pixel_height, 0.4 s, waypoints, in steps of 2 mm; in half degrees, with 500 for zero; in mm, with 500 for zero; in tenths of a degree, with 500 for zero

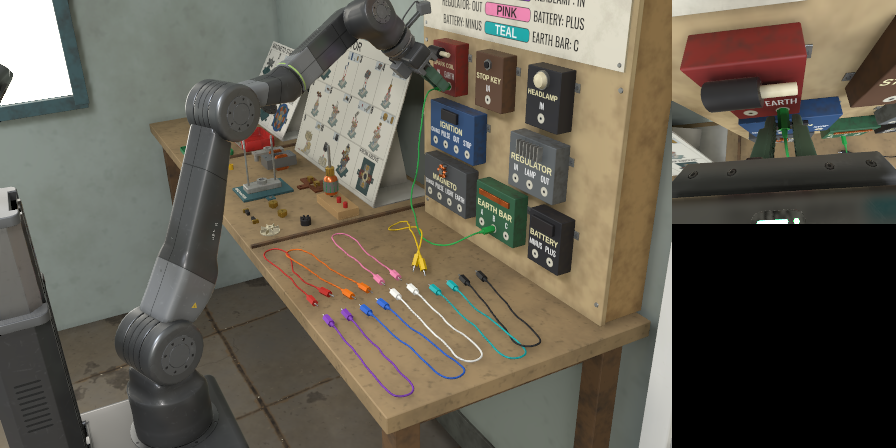R 199 366 1477, 65 71 28, 40 0 -92, 19. Base. Camera 1541, -3 42 91, 100 6 0

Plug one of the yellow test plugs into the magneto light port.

R436083587500500500507 B499500500
